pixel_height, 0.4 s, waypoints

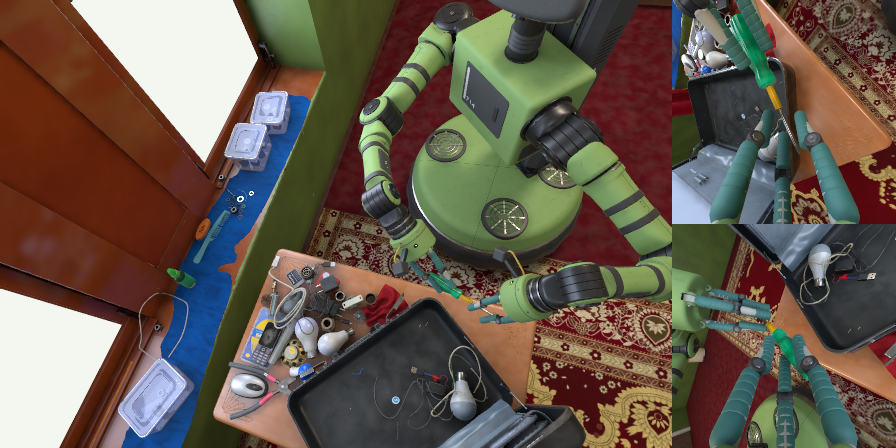R 88 874 254, 53 56 -63, -84 25 -48, 25. L 157 891 195, -56 83 3, 53 34 78, 29. Camera 1042, -15 89 42, 99 17 0

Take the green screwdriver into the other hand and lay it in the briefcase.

R444281168500500500475 L481309152500500500471
